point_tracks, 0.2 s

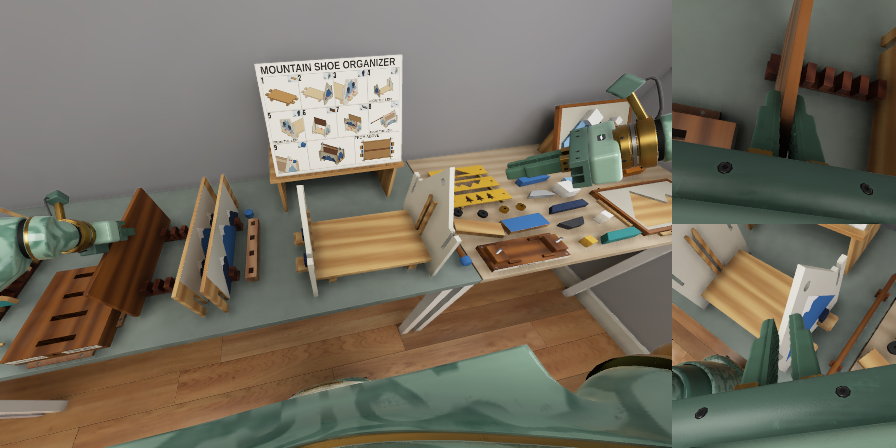R 338 -102 423, -63 7 77, 56 -65 52, 12. L -563 23 599, -13 -2 99, 98 -15 12, 9. Base. Camera 628, 0 -62 -78
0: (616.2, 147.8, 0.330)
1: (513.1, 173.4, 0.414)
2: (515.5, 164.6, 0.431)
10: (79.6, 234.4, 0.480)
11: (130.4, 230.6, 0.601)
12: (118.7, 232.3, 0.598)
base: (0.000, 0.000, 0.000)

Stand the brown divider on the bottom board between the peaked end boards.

0: (616.4, 147.8, 0.330)
1: (513.3, 173.4, 0.414)
2: (515.7, 164.7, 0.431)
10: (72.1, 229.7, 0.466)
11: (123.7, 227.1, 0.587)
12: (115.2, 228.3, 0.584)
